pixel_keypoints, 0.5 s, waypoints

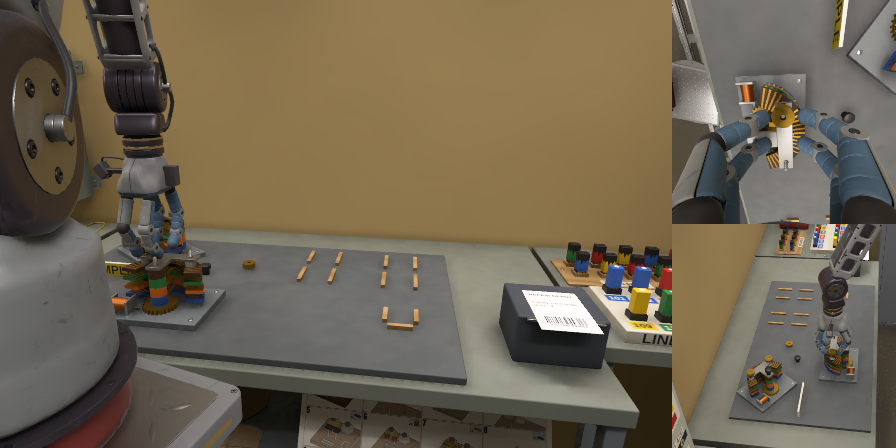R -302 34 767, -1 95 30, 17 -29 94, 30, tips 18 -23 146, 18 23 147, -18 23 146, -18 -23 147. Base. Camera 388, 1 -95 -31

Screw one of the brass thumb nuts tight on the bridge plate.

R309420522329529535308520508t500499500i500501500r500500500 B500500500
